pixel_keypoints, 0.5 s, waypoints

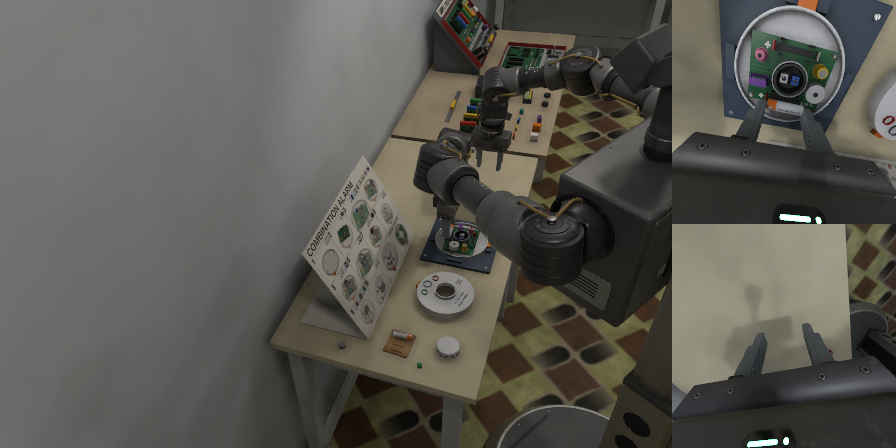R 477 -186 1879, 9 76 65, 88 24 -40, 50. L 327 9 1743, 8 76 65, -37 63 -68, 49. Base. Camera 1227, -9 -76 -65

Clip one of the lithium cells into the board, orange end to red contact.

R654361500 L612458503608516505613496501 B500500500
